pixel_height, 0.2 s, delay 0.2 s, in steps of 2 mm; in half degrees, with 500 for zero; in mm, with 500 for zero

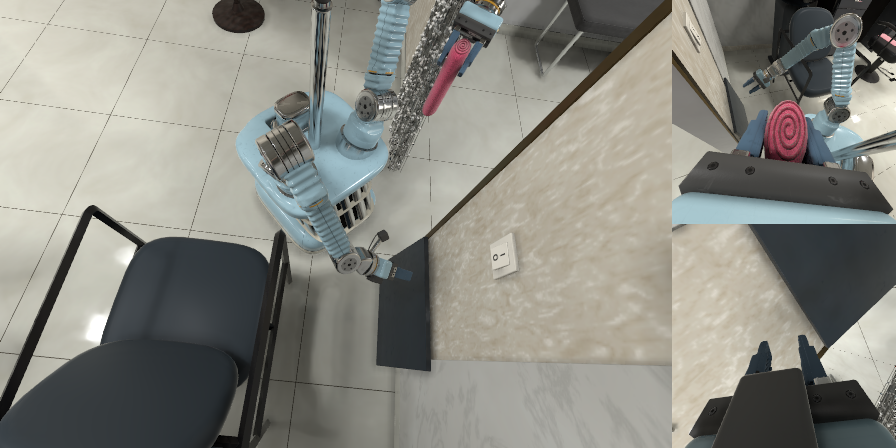R 287 907 230, 85 53 -5, -45 76 46, 40. L 328 516 641, -45 57 -69, -84 -1 54, 45. Camera 1461, 9 92 39, 100 -10 0

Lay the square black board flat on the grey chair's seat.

R412289239470483506500 L451064473500501500490
